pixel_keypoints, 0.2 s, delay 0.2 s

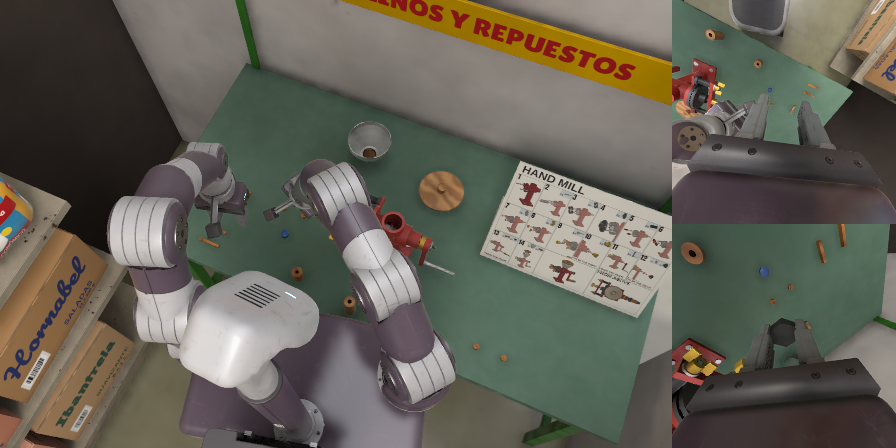R -87 -55 1487, -13 8 99, -67 -74 -3, 32. L -215 -13 1256, 4 42 91, -99 -14 10, 42. Base. Camera 1515, -4 -41 -91

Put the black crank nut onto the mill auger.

R495454468484446469477441465 L382448500380486500409492500 B500500500
